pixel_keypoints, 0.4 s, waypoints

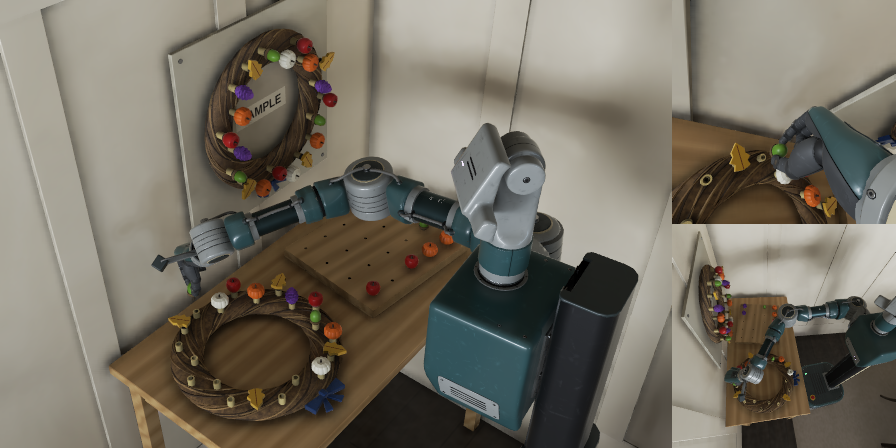R -307 130 1740, -3 77 64, -52 -56 65, 10, tips 16 29 125, 16 62 125, 6 45 66, -10 42 58, -22 41 53. Base. Camera 1317, 0 -78 -62

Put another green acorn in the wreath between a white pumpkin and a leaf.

R353545513360611515356602511t500507498i501494498m500500500r500499501l500500500 B500500500
